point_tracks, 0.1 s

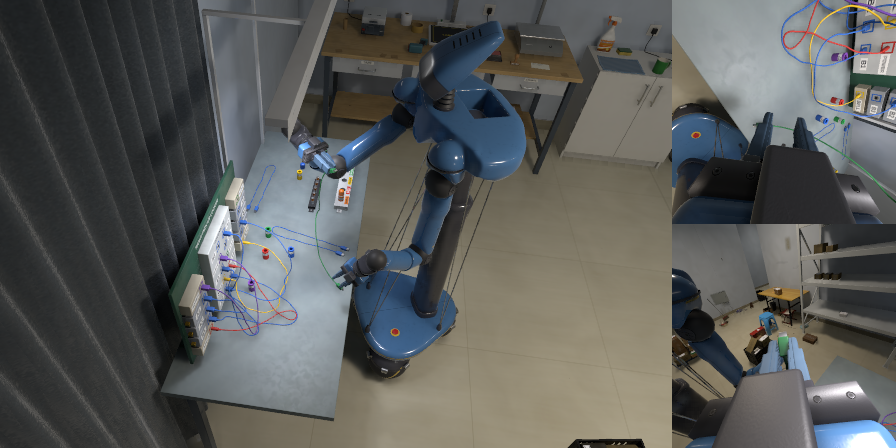R -21 -193 1703, 62 68 -39, -76 41 -50, 15. L 14 217 1915, -58 40 71, -61 -79 -5, 32. Base. Camera 1686, 5 -70 -71
0: (307.8, 144.8, 1.749)
1: (332.6, 164.8, 1.711)
2: (324.8, 168.4, 1.694)
10: (357.7, 268.9, 1.830)
11: (334.5, 273.9, 1.914)
12: (342.6, 284.5, 1.917)
base: (0.000, 0.000, 0.000)

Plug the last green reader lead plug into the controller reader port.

0: (307.5, 135.4, 1.724)
1: (329.9, 156.0, 1.676)
2: (325.2, 157.9, 1.667)
10: (356.5, 275.4, 1.841)
11: (334.1, 277.8, 1.929)
12: (343.7, 285.9, 1.943)
